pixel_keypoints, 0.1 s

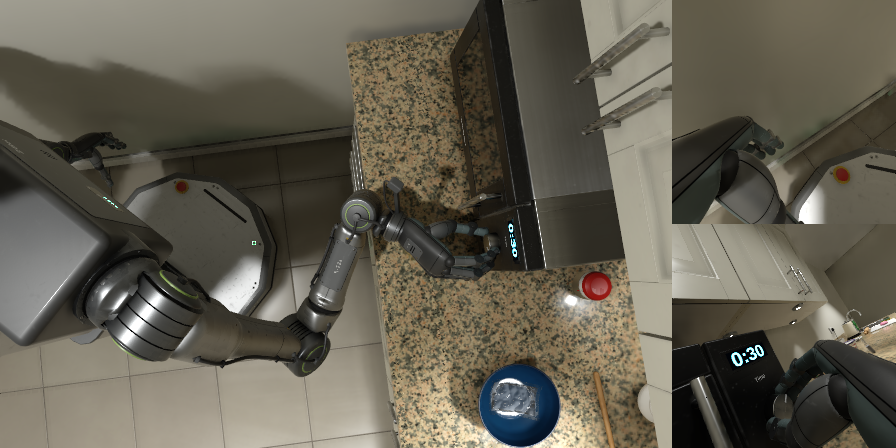R 287 37 1025, 97 -10 23, 21 84 -50, 30, tips 18 31 148, 26 78 150, 4 80 149, -15 73 145, -32 75 130. L -674 -184 1630, 29 46 84, -6 88 -47, 114, tips 18 13 147, 25 -124 148, 5 -125 149, -15 -125 145, -33 -123 122. Camera 2098, 0 -8 -100

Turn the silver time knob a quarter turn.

R591543499645516493651541507t503531490i499481494m500489496r500501500l500501500 L253374500
